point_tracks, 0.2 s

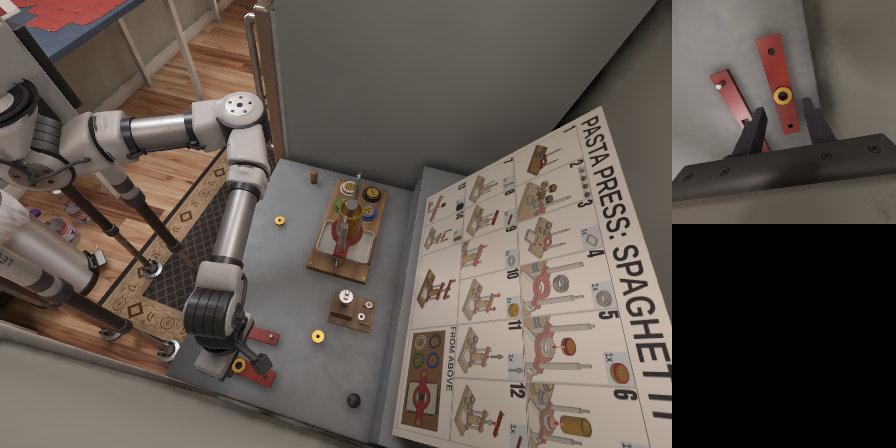R -204 270 622, -11 63 77, -32 71 -63, 45. Camera 753, 6 -54 -84
0: (223.5, 336.6, 0.530)
1: (241.9, 342.3, 0.642)
2: (224.8, 374.1, 0.601)

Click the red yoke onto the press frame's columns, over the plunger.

0: (222.5, 339.2, 0.535)
1: (241.1, 344.9, 0.647)
2: (223.7, 376.4, 0.605)
